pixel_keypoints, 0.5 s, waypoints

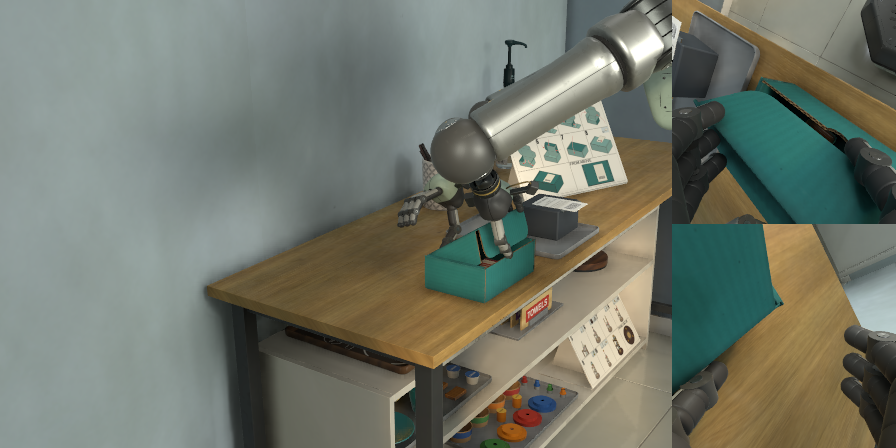R 199 20 1858, -42 84 -34, -77 -53 -36, 91, tips 0 -54 145, 23 54 147, 0 54 147, -23 54 147. L 365 10 1801, 42 56 71, -14 82 -56, 98, tips 0 58 145, 23 -53 147, 0 -58 146, -23 -54 147. Base. Camera 1473, -4 -95 -32

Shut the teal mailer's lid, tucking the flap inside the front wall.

R611446498610534498571492498t500496499i500500500m500500500r500500500 L663445515670534504672491507t500494500i500497500m500507501r500500500 B500500500
